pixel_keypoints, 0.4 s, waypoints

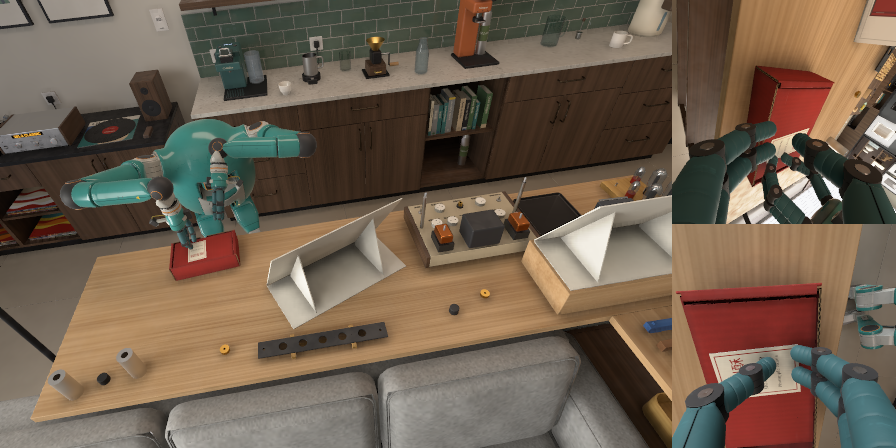R -498 62 1310, 12 72 69, -24 -65 72, 14, tips 0 -16 146, 12 14 146, -12 15 147. L -409 -30 1342, 0 100 0, 35 1 -94, 14, tips 0 16 146, 12 -15 147, -12 -15 147. Base. Camera 1854, -7 -73 -68

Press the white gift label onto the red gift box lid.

R340488501354530504354523498t500501500i500501500m500500500 L383435500383486504383486496t500500500i500500500m500500500 B500500500
